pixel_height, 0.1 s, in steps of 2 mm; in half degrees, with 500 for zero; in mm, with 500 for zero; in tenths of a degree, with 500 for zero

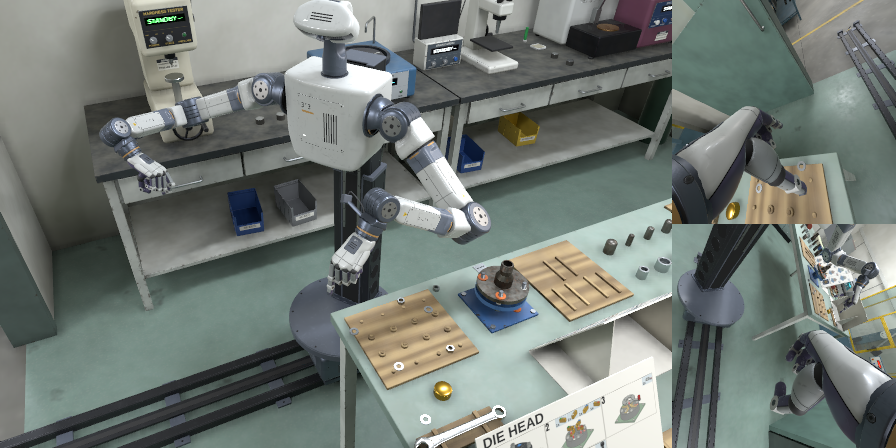R -570 939 1362, -5 97 -25, 98 0 -18, 22, tips 16 21 107, 17 72 108, 7 44 74, -10 40 66, -22 39 60. L 15 940 977, -2 100 2, 72 0 70, 66, tips 15 9 124, 15 -99 126, 6 -44 74, -10 -40 66, -22 -38 59. Base. Camera 1906, 0 61 79, 100 1 0

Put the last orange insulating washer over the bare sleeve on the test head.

R156194484500500500501t500500501i500501500m500500500r500500500l500500500 L366282483504498504495t500496501i500499500m500500500r500500500l500499500 B500500500
